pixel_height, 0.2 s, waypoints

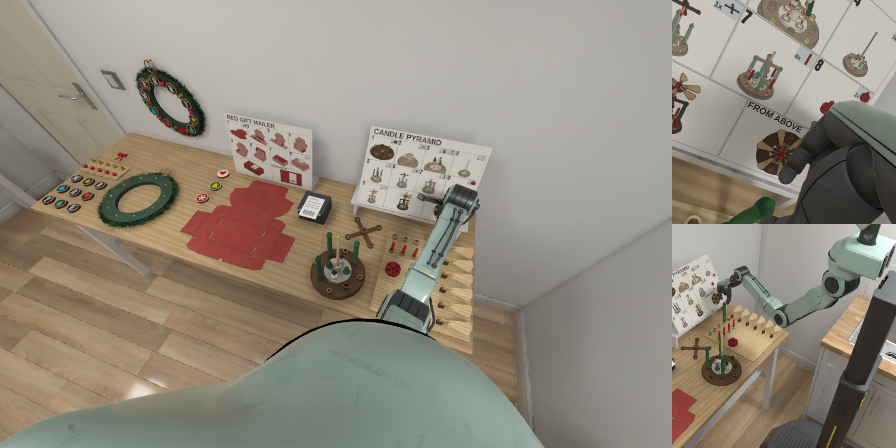R 376 745 576, 0 100 0, 55 0 84, 22, tips 19 28 149, 20 85 150, 8 52 90, -13 48 79. Base. Camera 936, 0 80 60, 100 0 0

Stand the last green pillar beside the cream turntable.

R438222168500500500493t500505500i500495500m500500500r500500500
